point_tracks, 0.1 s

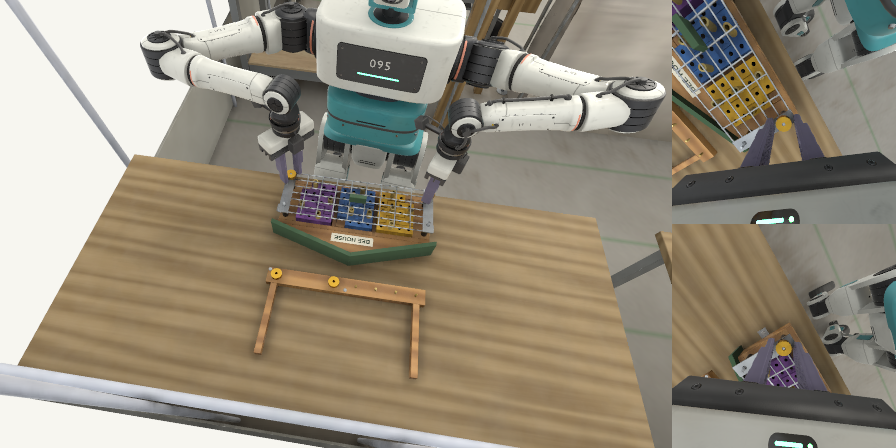R -120 -135 961, -4 50 87, 74 -56 36, 35. L 247 -82 947, -4 50 86, 51 -73 45, 35. Base. Camera 878, 4 -50 -87
0: (286.5, 140.8, 0.857)
1: (281.7, 177.5, 0.951)
2: (297.9, 166.9, 0.971)
10: (443.1, 162.1, 0.844)
11: (433.4, 184.5, 0.960)
12: (425.1, 199.1, 0.935)
base: (0.000, 0.000, 0.000)

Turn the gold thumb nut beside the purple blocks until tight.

0: (286.1, 140.9, 0.857)
1: (285.9, 180.0, 0.948)
2: (293.8, 164.6, 0.974)
10: (443.0, 161.9, 0.844)
11: (428.3, 183.2, 0.961)
12: (430.4, 200.4, 0.933)
